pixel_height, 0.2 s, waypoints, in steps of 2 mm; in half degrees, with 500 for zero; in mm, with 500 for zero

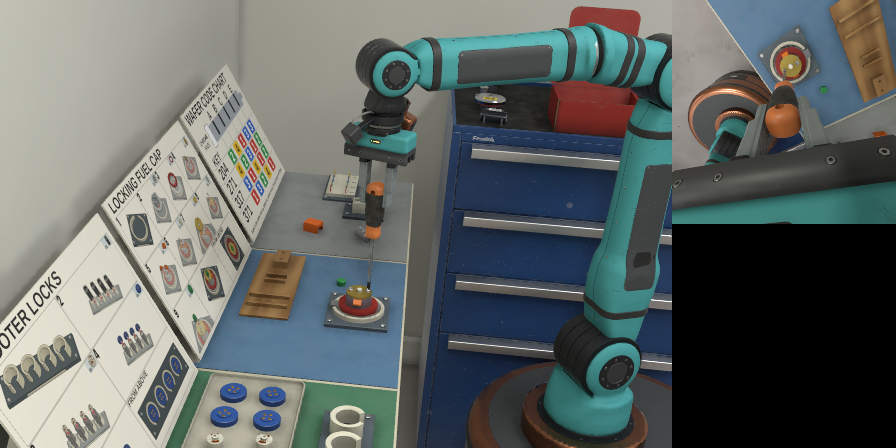R 101 595 1433, 0 100 -2, -91 0 42, 31. Camera 1627, 2 41 91, 100 -5 0

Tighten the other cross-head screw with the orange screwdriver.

R375196517501433500490
